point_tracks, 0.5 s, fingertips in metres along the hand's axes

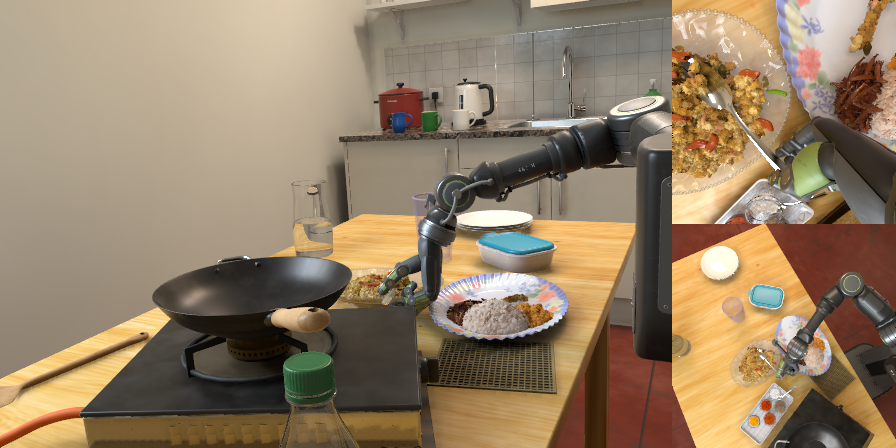R 96 128 1113, -86 49 17, 50 87 2, 19, tips 16 33 113, 25 68 114, 7 68 114, -12 47 64, -26 43 58. Camera 401, -8 -97 -21
0: (451.3, 264.0, 1.092)
1: (384.5, 287.0, 1.113)
2: (395.7, 306.6, 1.114)
3 thumb: (0.016, 0.033, 0.113)
4 index: (0.025, 0.068, 0.114)
5 middle: (0.007, 0.068, 0.114)
6 ring: (-0.012, 0.047, 0.064)
7 little: (-0.026, 0.043, 0.058)

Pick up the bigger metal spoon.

0: (450.6, 265.5, 1.092)
1: (386.0, 291.9, 1.115)
2: (392.6, 303.5, 1.116)
3 thumb: (0.016, 0.043, 0.114)
4 index: (0.025, 0.063, 0.113)
5 middle: (0.007, 0.060, 0.114)
